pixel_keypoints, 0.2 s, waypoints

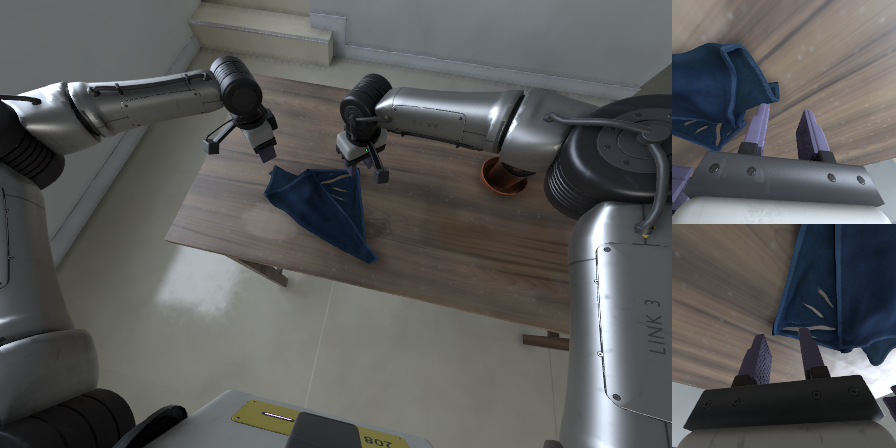R 54 -145 579, 0 36 93, -87 46 -18, 36. L -179 -185 594, 0 36 93, -54 -78 31, 36. Base. Camera 568, 0 -36 -93

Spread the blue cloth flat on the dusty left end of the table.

R526356502531402502511417502 L412331502423376502433400501 B500500500
